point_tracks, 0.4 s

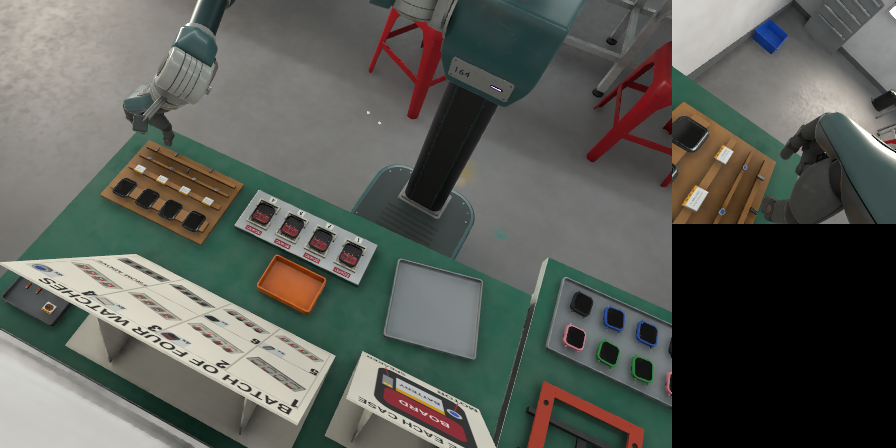R -366 -181 938, -9 47 88, -90 -42 14, 29, tips 15 17 124, 16 77 125, 6 43 74, -10 40 66, -21 39 59. Base. Camera 827, 9 -48 -87
0: (136.6, 90.0, 0.833)
1: (163.7, 137.9, 0.935)
2: (143.4, 128.5, 0.941)
3: (0.015, 0.017, 0.124)
4: (0.016, 0.077, 0.125)
5: (0.006, 0.043, 0.074)
6: (-0.010, 0.040, 0.066)
7: (-0.021, 0.039, 0.059)
base: (0.000, 0.000, 0.000)

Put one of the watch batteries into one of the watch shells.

0: (139.0, 95.7, 0.846)
1: (165.4, 142.4, 0.947)
2: (145.4, 133.0, 0.954)
3: (0.016, 0.017, 0.124)
6: (-0.010, 0.040, 0.065)
